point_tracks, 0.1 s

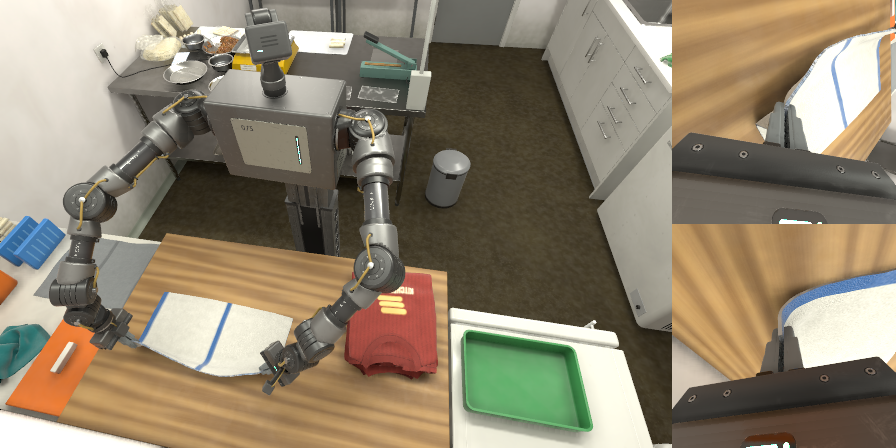R -641 377 1093, 27 68 68, 19 -73 66, 3. L -211 428 1020, -59 44 68, -56 -83 6, 3. Base. Camera 1143, -3 -61 -79
0: (105.1, 323.6, 1.011)
1: (130.3, 345.6, 1.085)
2: (134.5, 338.7, 1.100)
10: (283.4, 360.8, 0.939)
11: (261.5, 364.5, 1.021)
12: (265.7, 371.1, 1.019)
base: (0.000, 0.000, 0.000)

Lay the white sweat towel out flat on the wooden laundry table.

0: (104.9, 325.6, 1.011)
1: (130.3, 347.1, 1.086)
2: (134.1, 340.7, 1.100)
10: (283.5, 360.7, 0.939)
11: (261.8, 364.8, 1.021)
12: (265.5, 370.6, 1.019)
